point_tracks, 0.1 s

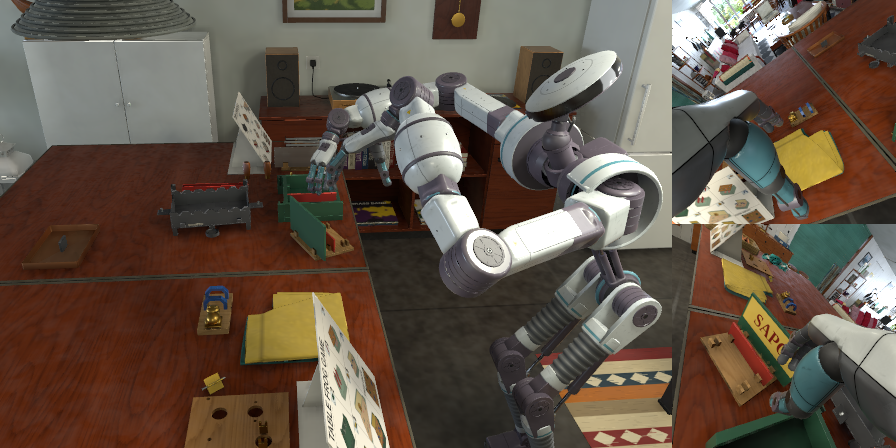R -53 -132 2061, -10 94 34, -49 25 -83, 48, tips 21 24 153, 33 92 154, 9 92 154. L 62 -110 1478, -1 89 46, 99 -5 13, 119, tips 22 14 152, 30 -130 154, 6 -130 154. Base. Camera 1069, 1 -88 -47
0: (323.3, 153.9, 2.021)
1: (325.0, 184.6, 2.089)
2: (315.4, 188.3, 2.033)
3: (0.021, 0.024, 0.153)
4: (0.033, 0.092, 0.154)
5: (0.009, 0.092, 0.154)
10: (360.3, 136.1, 1.422)
11: (385.1, 179.2, 1.487)
12: (332.2, 181.6, 1.469)
13: (0.022, 0.014, 0.152)
14: (0.030, -0.130, 0.154)
15: (0.006, -0.130, 0.154)
base: (0.000, 0.000, 0.000)

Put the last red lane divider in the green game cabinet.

0: (329.1, 156.2, 1.983)
1: (329.8, 188.5, 2.045)
2: (317.1, 190.1, 1.994)
10: (360.1, 136.2, 1.422)
11: (384.9, 179.3, 1.487)
12: (332.0, 181.7, 1.469)
